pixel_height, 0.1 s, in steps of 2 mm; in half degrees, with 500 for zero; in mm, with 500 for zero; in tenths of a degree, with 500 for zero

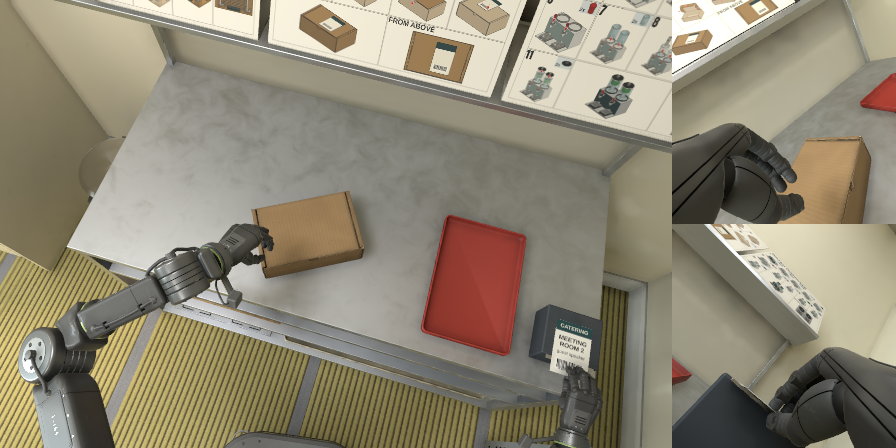R 506 1031 106, 27 53 81, 16 -85 50, 0, tips 13 33 104, 18 45 105, 4 46 105, -11 44 102, -23 42 92. L -120 892 317, 30 95 11, -47 24 -85, 10, tips 13 -28 105, 18 -51 105, 3 -51 105, -11 -51 102, -23 -53 92. Base. Camera 1829, 2 92 39, 100 -2 0

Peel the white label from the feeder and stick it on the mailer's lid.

R569372398500500500501t501510496i499493497m500496498r500498499l500500500 L263251469500500500501t500500500i500500500m500500500r500500500 B500500500
